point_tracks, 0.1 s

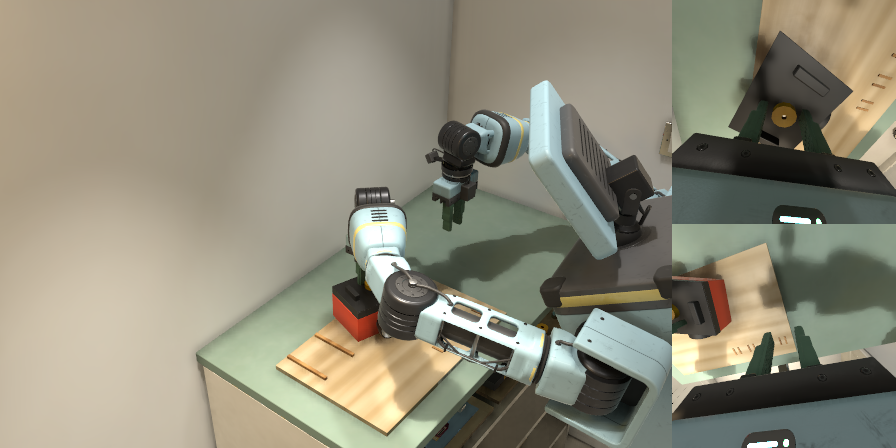R 269 -5 1749, 1 84 53, 68 -40 61, 30. L 80 132 1699, 2 84 54, 79 32 -53, 45. Base. Camera 2031, -3 -84 -54
0: (455.3, 175.1, 1.685)
1: (445.2, 225.3, 1.734)
2: (457.9, 216.6, 1.764)
10: (371.1, 237.6, 1.634)
11: (382.6, 287.4, 1.682)
12: (359.0, 276.9, 1.716)
base: (0.000, 0.000, 0.000)

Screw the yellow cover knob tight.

0: (455.4, 175.2, 1.685)
1: (445.2, 225.3, 1.734)
2: (457.9, 216.7, 1.765)
10: (371.3, 235.2, 1.630)
11: (382.8, 285.2, 1.678)
12: (359.1, 274.7, 1.712)
